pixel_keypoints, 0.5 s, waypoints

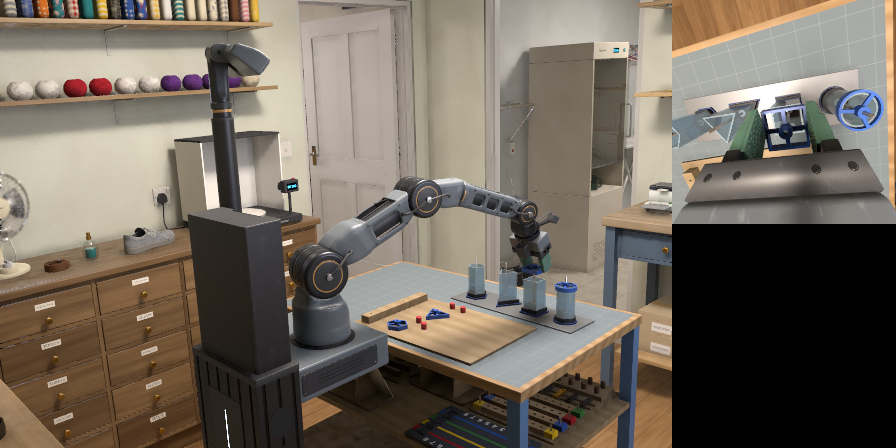R 575 114 1834, 38 80 45, 62 14 -77, 51. Base. Camera 695, -6 -97 -22

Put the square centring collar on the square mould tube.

R689519503690565501708572504 B500500500
